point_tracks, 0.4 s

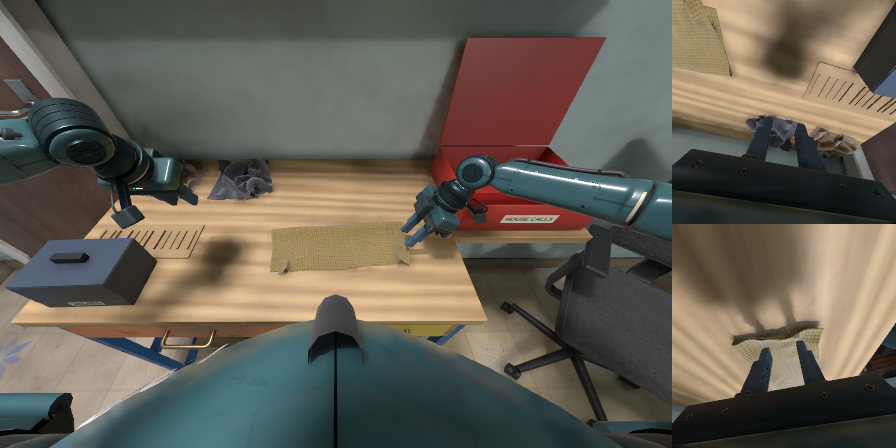R 180 28 589, -42 61 67, 2 75 -66, 35. L -315 -51 487, 0 28 96, -100 1 -1, 32. Base. Head 0 49. Camera 1288, 0 -66 -75
0: (443.2, 201.9, 0.508)
1: (405.4, 225.9, 0.607)
2: (410.3, 243.1, 0.570)
10: (133.7, 169.1, 0.371)
11: (168.4, 198.2, 0.486)
12: (193.8, 198.0, 0.487)
base: (0.000, 0.000, 0.000)
head: (-0.001, 0.851)

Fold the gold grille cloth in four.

0: (435.0, 207.5, 0.525)
1: (399.6, 229.9, 0.624)
2: (404.0, 246.9, 0.588)
10: (133.8, 169.2, 0.371)
11: (168.4, 198.3, 0.486)
12: (193.8, 198.1, 0.487)
